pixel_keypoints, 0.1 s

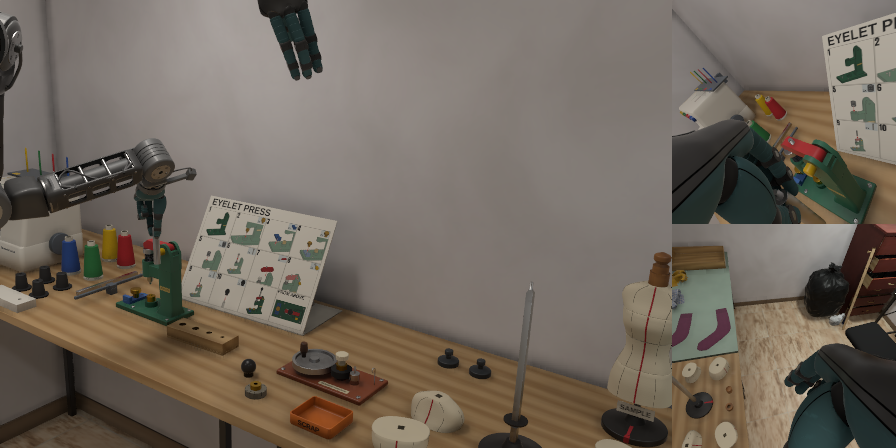R -52 -256 1065, 19 73 65, 34 58 -74, 96, tips 15 -12 123, 21 106 124, 4 106 125, -13 107 122. L -429 17 1724, -4 96 29, 39 28 -88, 8, tips 16 -35 124, 24 -58 125, 7 -57 125, -10 -42 56. Base. Camera 784, 3 -96 -28

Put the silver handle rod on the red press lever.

R445132500 L313408514317482517313479511t501486495i499507497m499507497r500500501 B500500500
